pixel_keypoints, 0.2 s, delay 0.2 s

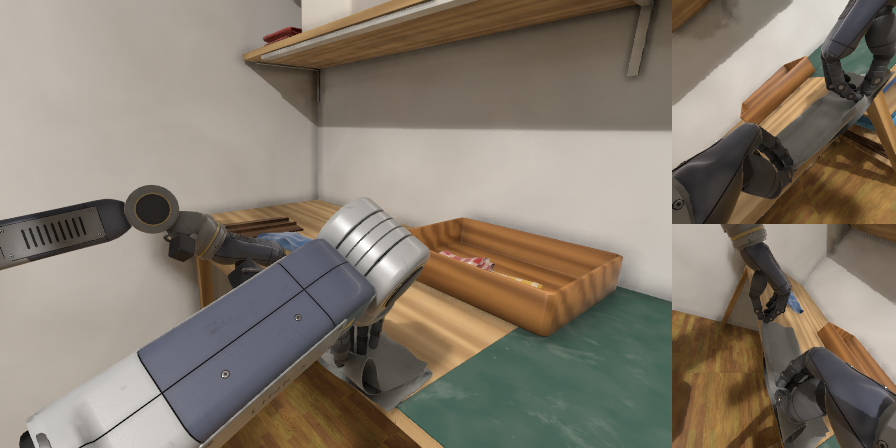R 6 168 458, -1 92 40, -3 -40 92, 0, tips 16 42 121, 20 57 124, 4 57 124, -13 55 122, -28 56 109. L -98 129 593, 25 90 35, -89 36 -27, 0, tips 16 -41 122, 21 -54 124, 4 -54 124, -13 -51 122, -27 -53 109. Base. Camera 1070, 1 -96 -27

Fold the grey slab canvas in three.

R502574494501706489500685499t500502499i500497499m500499500r500500500 L414519497432619497444612497t501495498i500505498m500501500r500500500l500500500
